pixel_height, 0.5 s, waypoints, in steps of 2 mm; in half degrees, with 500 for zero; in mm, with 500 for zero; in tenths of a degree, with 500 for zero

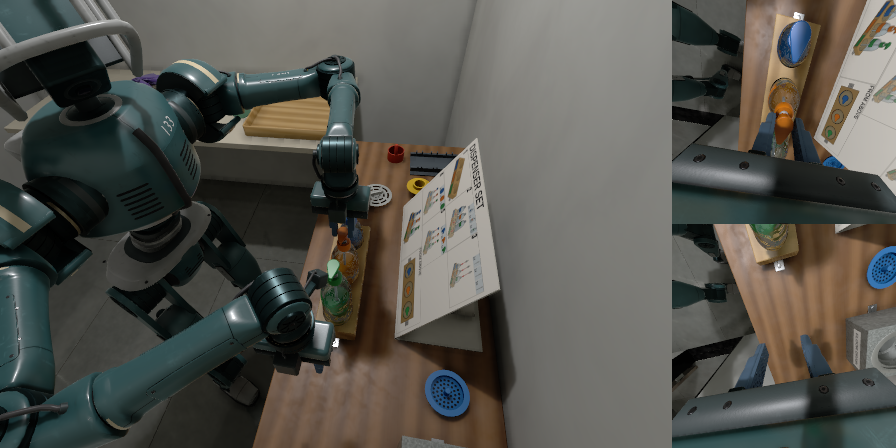R -85 571 196, 0 100 0, 98 -1 -19, 46. L -15 574 475, 0 100 1, 98 0 -20, 24. Base. Camera 1624, -4 76 65, 100 5 0

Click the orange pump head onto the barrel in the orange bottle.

R302361526 L342231523500497500522 B500500500
